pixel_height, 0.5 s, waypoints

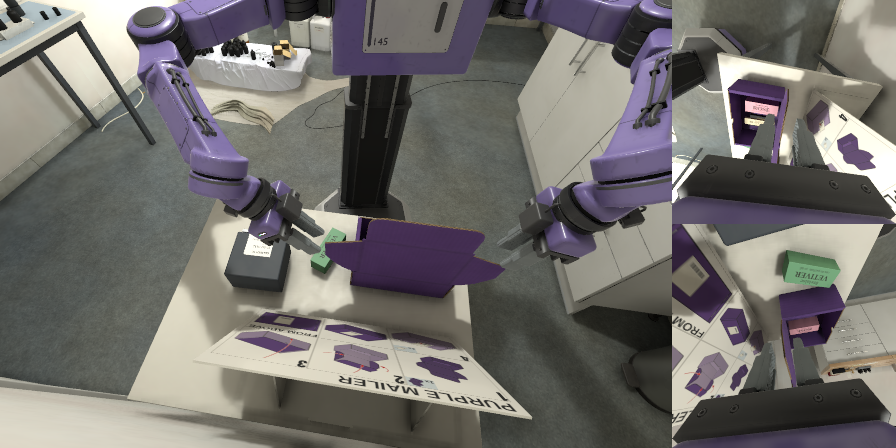R -35 502 289, 64 77 -9, 15 0 99, 27. L 301 458 239, -20 98 3, -15 0 -99, 28. Base. Camera 693, 1 84 54, 100 -2 0

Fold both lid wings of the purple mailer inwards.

R328251156 L494265192 B500500500
